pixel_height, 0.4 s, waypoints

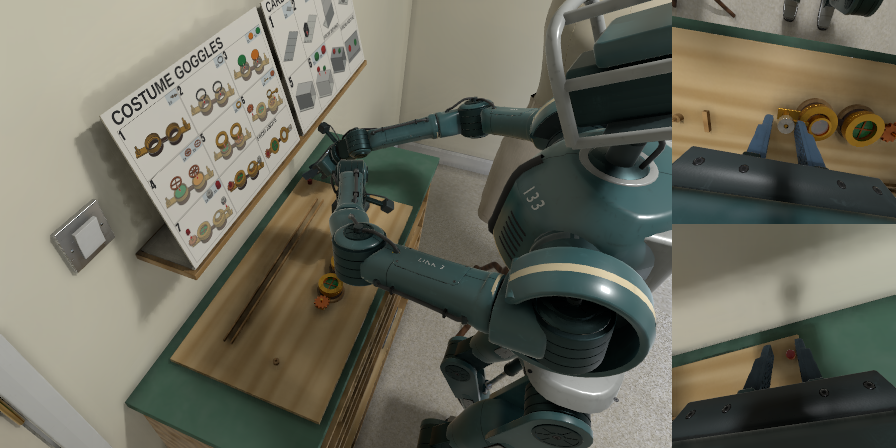R -75 848 1050, -64 70 31, 44 0 90, 31. L 37 841 772, 2 100 -1, -46 0 -89, 31. Base. Camera 911, 0 71 70, 100 0 0

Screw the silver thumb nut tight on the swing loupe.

R309171063500500500500 L350239070500500500486 B500500500
